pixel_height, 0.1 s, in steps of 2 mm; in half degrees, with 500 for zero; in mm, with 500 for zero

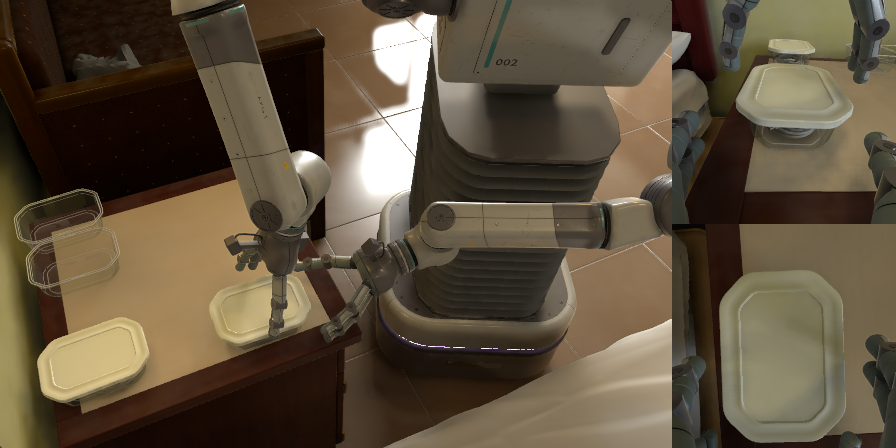R -120 797 583, -30 94 -13, -39 0 92, 126, tips 0 -73 146, 12 72 147, -12 73 146. L -31 834 606, -90 23 -36, -37 0 93, 126, tips 0 75 146, 12 -74 147, -12 -73 146. Camera 1424, 0 73 68, 100 -1 0

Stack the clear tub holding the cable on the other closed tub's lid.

R260300305499500501500t500499499i500500500m500500500 L329290306t500500500i500500500m500500500
